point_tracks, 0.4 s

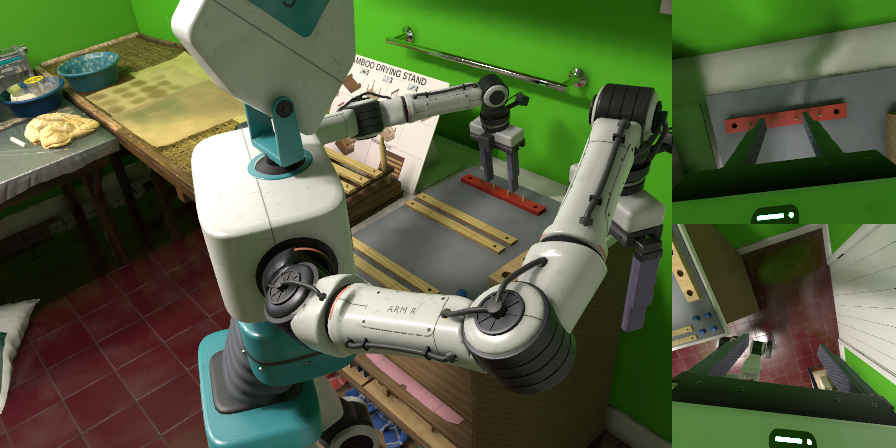R 359 86 871, 13 82 56, 24 52 -82, 128. L 415 -107 1616, 24 75 62, 61 38 -70, 67. Base. Camera 923, -13 -82 -56
0: (610.2, 213.4, 0.804)
1: (570.7, 255.9, 0.931)
2: (634.2, 322.2, 0.810)
10: (496.4, 140.6, 1.541)
11: (514.1, 186.2, 1.585)
12: (486.9, 174.6, 1.646)
base: (0.000, 0.000, 0.000)

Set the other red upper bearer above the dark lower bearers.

0: (610.3, 213.3, 0.804)
1: (570.8, 255.8, 0.931)
2: (634.3, 322.1, 0.810)
10: (496.3, 146.4, 1.550)
11: (513.9, 191.5, 1.595)
12: (486.8, 179.8, 1.655)
